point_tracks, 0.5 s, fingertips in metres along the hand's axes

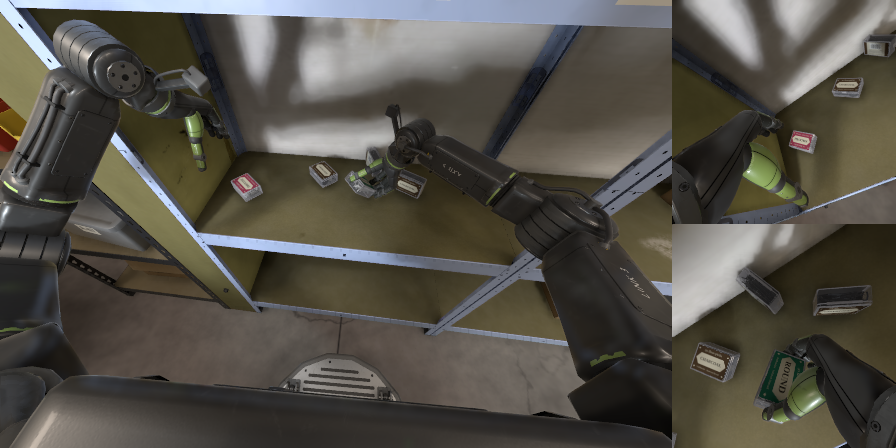R 76 -122 685, -76 34 55, 60 6 80, 83, tips 15 -2 125, 21 95 125, 4 96 125, -12 97 121, -28 92 108. L -269 -165 510, 0 62 79, -8 79 -61, 96, tips 15 12 123, 21 -106 124, 4 -106 125, -13 -107 122, -28 -104 102. Camera 542, 0 -61 -79
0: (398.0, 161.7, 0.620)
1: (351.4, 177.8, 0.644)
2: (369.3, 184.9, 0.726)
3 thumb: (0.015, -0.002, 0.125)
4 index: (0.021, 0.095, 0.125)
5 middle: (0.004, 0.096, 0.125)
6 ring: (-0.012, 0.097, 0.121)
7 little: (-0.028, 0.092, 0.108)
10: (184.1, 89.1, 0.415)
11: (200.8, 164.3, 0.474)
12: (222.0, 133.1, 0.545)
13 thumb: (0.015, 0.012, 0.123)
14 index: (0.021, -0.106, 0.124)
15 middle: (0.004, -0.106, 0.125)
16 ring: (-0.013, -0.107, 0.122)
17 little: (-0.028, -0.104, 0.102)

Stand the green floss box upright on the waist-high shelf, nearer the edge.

0: (401.6, 170.5, 0.615)
1: (353.5, 174.4, 0.640)
2: (366.7, 190.3, 0.707)
3 thumb: (0.015, 0.017, 0.126)
4 index: (0.021, 0.085, 0.126)
5 middle: (0.004, 0.092, 0.125)
6 ring: (-0.013, 0.094, 0.121)
7 little: (-0.027, 0.093, 0.108)
10: (184.1, 89.2, 0.415)
11: (200.8, 164.3, 0.474)
12: (222.0, 133.1, 0.545)
